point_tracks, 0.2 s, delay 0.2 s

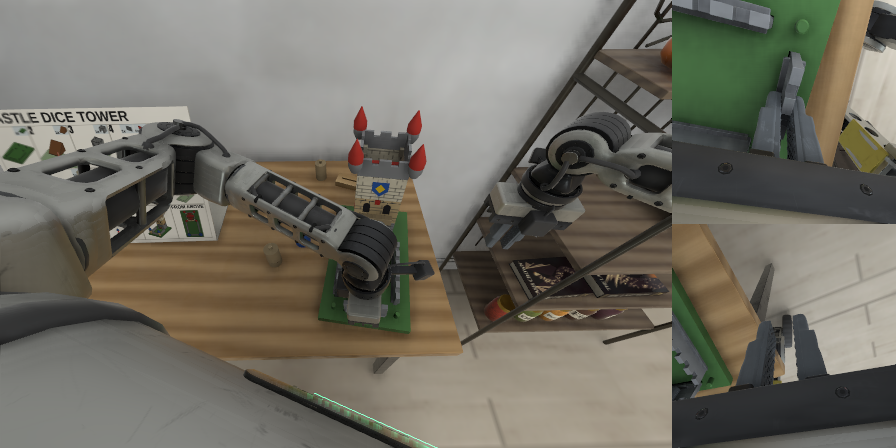R 304 31 471, 0 61 79, 99 12 -10, 18. L 56 157 479, 8 60 79, -14 80 -59, 8. Base. Head 20 53. Camera 526, 0 -61 -79
0: (538.8, 194.6, 0.376)
1: (487.4, 238.3, 0.473)
2: (508.6, 240.8, 0.469)
10: (365.1, 278.9, 0.384)
11: (363.9, 313.3, 0.471)
12: (365.0, 298.9, 0.487)
base: (0.000, 0.000, 0.000)
head: (0.349, 0.918)

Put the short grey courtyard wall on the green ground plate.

0: (538.9, 194.6, 0.376)
1: (487.4, 238.3, 0.473)
2: (508.7, 240.8, 0.469)
10: (363.4, 278.6, 0.387)
11: (362.6, 311.0, 0.476)
12: (363.4, 300.6, 0.487)
head: (0.347, 0.919)
